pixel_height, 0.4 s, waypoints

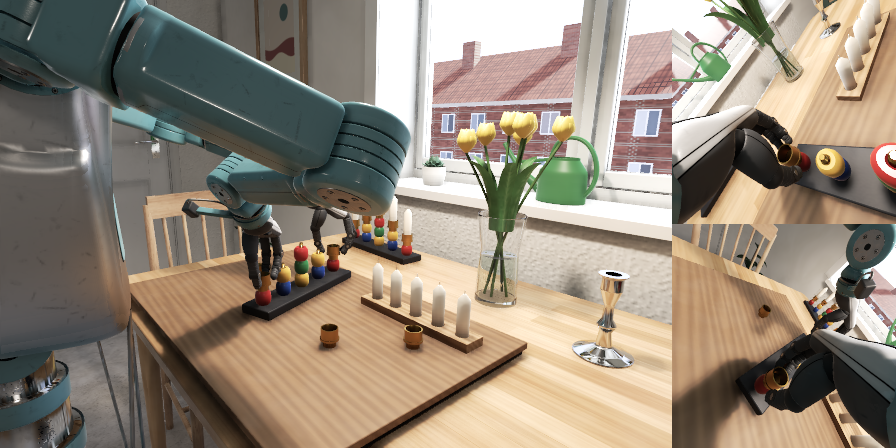R -135 277 766, 1 100 0, 29 -1 96, 35, tips 15 22 124, 24 71 125, 6 72 125. L -9 278 958, -1 100 0, -99 -1 -14, 35, tips 14 -22 124, 24 -72 125, 7 -72 126. Base. Camera 374, 0 23 97, 100 0 0

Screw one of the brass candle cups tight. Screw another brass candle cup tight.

R262276097499419501499t500499500i500500500m500500500 L332246098500418499501t500500500i500500500m500500500 B500500500
